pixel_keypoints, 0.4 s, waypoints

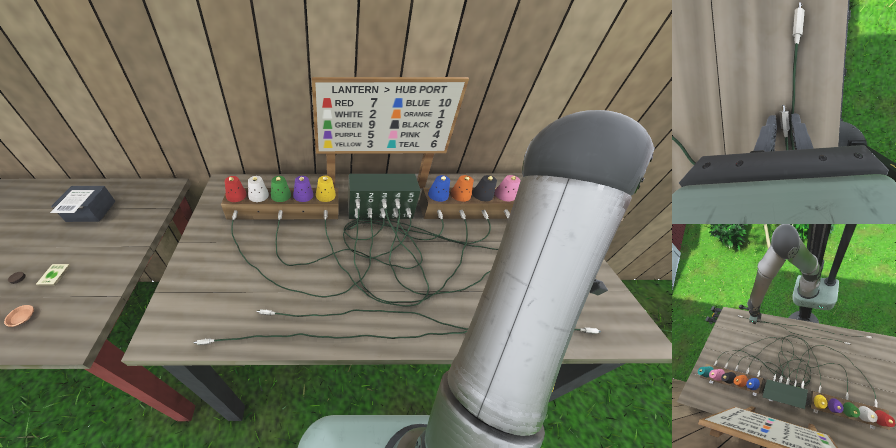R 493 240 723, 26 66 71, 8 71 -70, 22. Base. Head 0 46. Camera 703, 0 -70 -72

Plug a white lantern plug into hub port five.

R709608500695637489699649510 B500500500
